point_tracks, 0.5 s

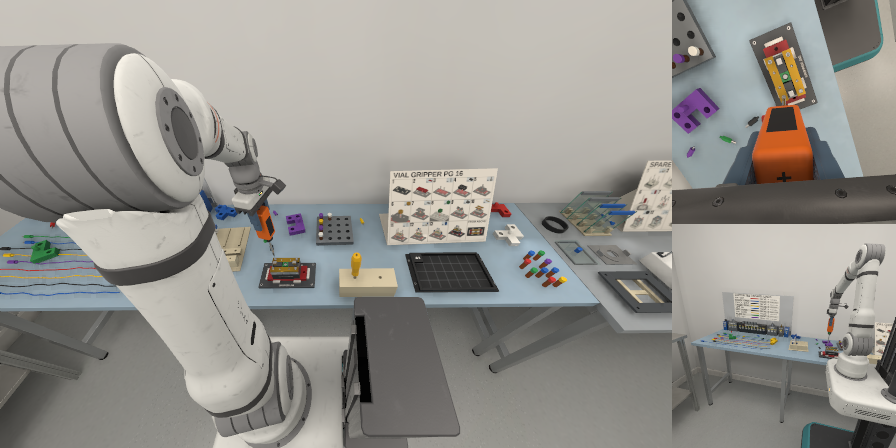R -216 -10 656, 1 70 72, -27 69 -67, 42. Base. Head -90 46. Camera 738, 0 -70 -72
0: (250.0, 186.4, 0.570)
1: (266.4, 212.8, 0.677)
2: (256.0, 227.2, 0.635)
base: (0.000, 0.000, 0.000)
head: (-1.571, 0.800)

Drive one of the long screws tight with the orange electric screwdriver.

0: (250.8, 189.6, 0.576)
1: (266.1, 216.1, 0.680)
2: (257.6, 228.3, 0.646)
head: (-1.569, 0.800)
